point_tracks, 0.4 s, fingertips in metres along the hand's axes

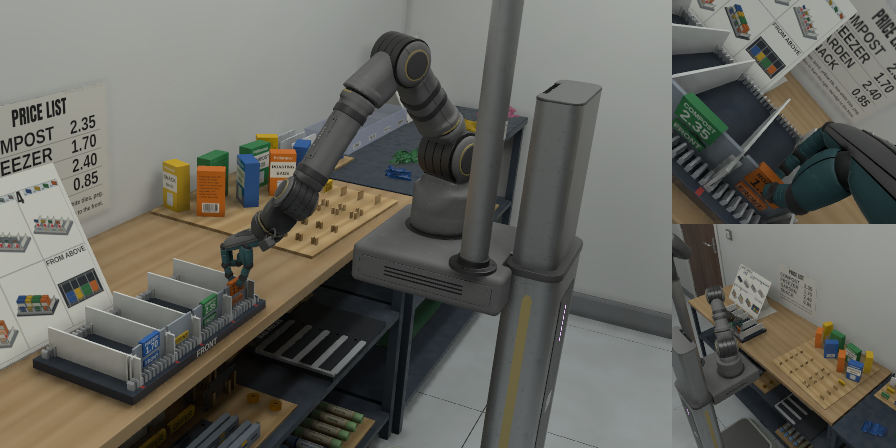R -189 104 1551, -11 92 38, -89 -26 38, 0, tips 13 30 104, 13 47 106, 5 38 53. Base. Camera 757, 6 -93 -36
0: (238.3, 219.7, 1.505)
1: (239.0, 279.9, 1.547)
2: (229.9, 276.9, 1.555)
3 thumb: (0.013, 0.030, 0.104)
4 index: (0.013, 0.047, 0.106)
5 middle: (0.005, 0.038, 0.053)
base: (0.000, 0.000, 0.000)

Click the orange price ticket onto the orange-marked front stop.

0: (238.6, 223.0, 1.508)
1: (239.2, 283.0, 1.550)
2: (230.3, 280.0, 1.557)
3 thumb: (0.018, 0.067, 0.082)
4 index: (0.022, 0.011, 0.080)
5 middle: (0.005, 0.037, 0.053)
